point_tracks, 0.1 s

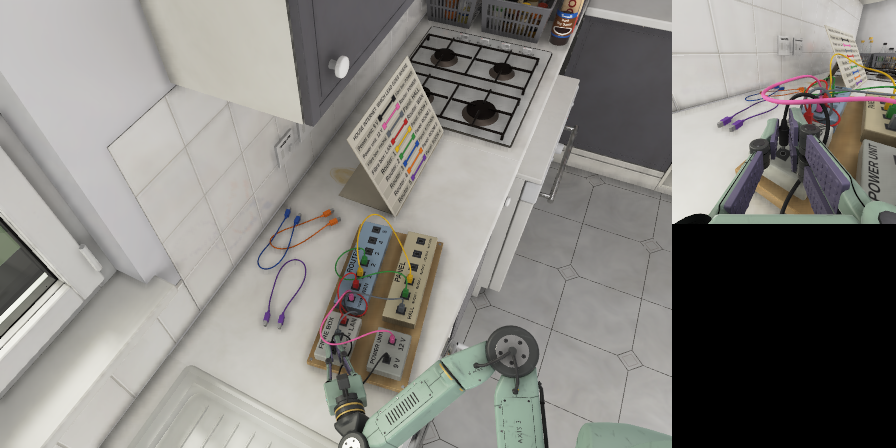R -6 290 1177, -22 -68 70, 97 -22 9, 11. Base. Camera 1197, -6 -61 -79
0: (344.4, 393.9, 1.093)
1: (326.1, 348.5, 1.175)
2: (338.9, 345.3, 1.178)
base: (0.000, 0.000, 0.000)

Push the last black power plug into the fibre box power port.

0: (344.1, 395.0, 1.094)
1: (328.1, 349.0, 1.177)
2: (336.4, 346.9, 1.179)
